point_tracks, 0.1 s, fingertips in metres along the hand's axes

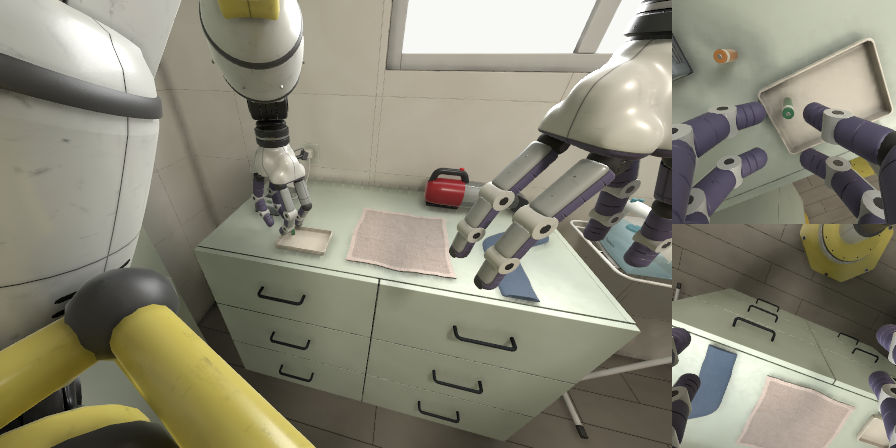R 302 35 345, 0 82 57, -99 10 -14, 202, tips 29 -117 235, 29 116 235, -29 116 235, -29 -116 235. L -162 -12 764, -1 83 56, 76 37 -54, 40, tips 29 33 235, 29 -33 234, -29 -32 234, -29 32 234. Camera 1348, 0 -82 -57
0: (602.0, 167.0, 0.277)
1: (614.1, 239.8, 0.361)
2: (477.9, 257.1, 0.330)
3 thumb: (0.029, -0.117, 0.235)
4 index: (0.029, 0.116, 0.235)
5 middle: (-0.029, 0.116, 0.235)
6 ring: (-0.029, -0.116, 0.235)
10: (278.2, 183.8, 0.696)
11: (289.3, 222.7, 0.748)
12: (276.9, 215.6, 0.780)
13 thumb: (0.029, 0.033, 0.235)
14 index: (0.029, -0.033, 0.234)
15 middle: (-0.029, -0.032, 0.234)
16 ring: (-0.029, 0.032, 0.234)

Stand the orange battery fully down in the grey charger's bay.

0: (601.9, 167.0, 0.277)
1: (614.0, 239.7, 0.361)
2: (477.9, 257.1, 0.330)
10: (278.8, 177.3, 0.704)
11: (290.7, 215.5, 0.759)
12: (276.5, 210.0, 0.785)
